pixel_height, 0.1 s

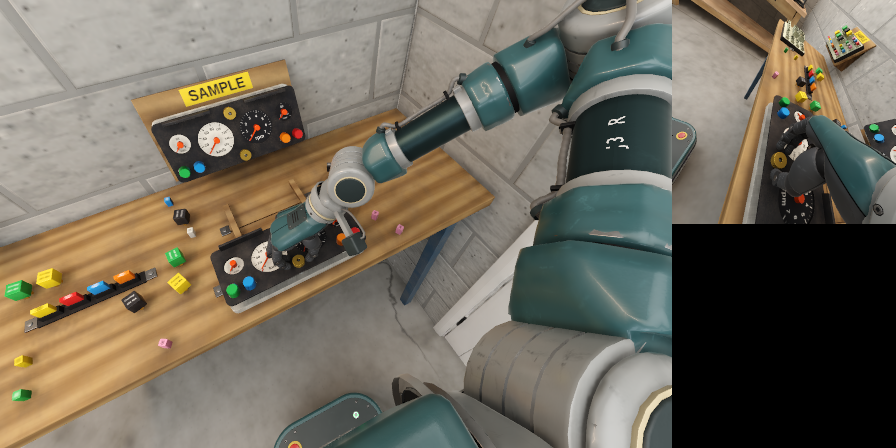R -76 519 276, 0 100 0, -98 0 -21, 29, tips 15 25 124, 24 69 125, 6 68 126, -10 40 66, -21 39 60. Base. Camera 586, 0 82 57, 100 0 0

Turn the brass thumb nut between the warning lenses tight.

R297258067500485500501t500500500i500500500m500500500r500500499l500500500 B500500500
